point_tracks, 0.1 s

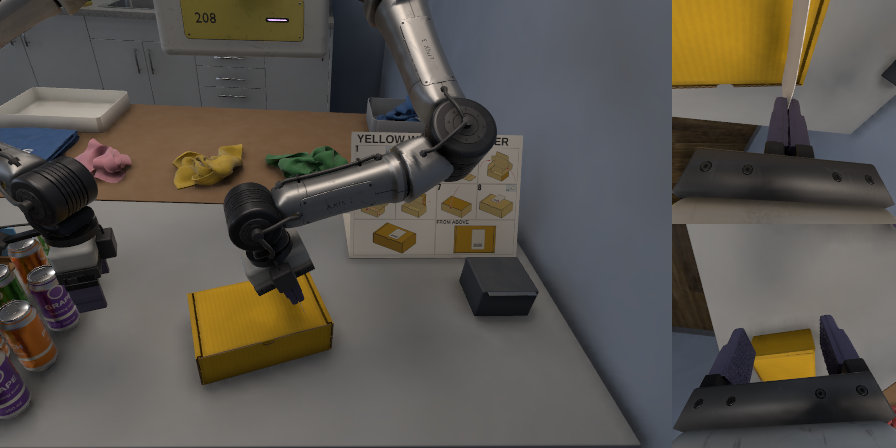R -382 96 658, -6 81 59, -36 -57 74, 70. L -70 111 694, 26 70 66, 90 -43 10, 0. Base. Camera 664, 6 -81 -59
0: (67.9, 222.1, 0.587)
1: (90.0, 304.2, 0.624)
2: (93.9, 265.4, 0.691)
10: (265.6, 241.2, 0.614)
11: (298.1, 287.0, 0.695)
12: (287.2, 292.4, 0.693)
base: (0.000, 0.000, 0.000)

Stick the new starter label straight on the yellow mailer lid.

0: (67.5, 222.1, 0.587)
1: (89.6, 304.2, 0.624)
2: (93.5, 265.3, 0.691)
10: (256.2, 252.7, 0.622)
11: (288.9, 297.1, 0.703)
12: (278.1, 302.4, 0.701)
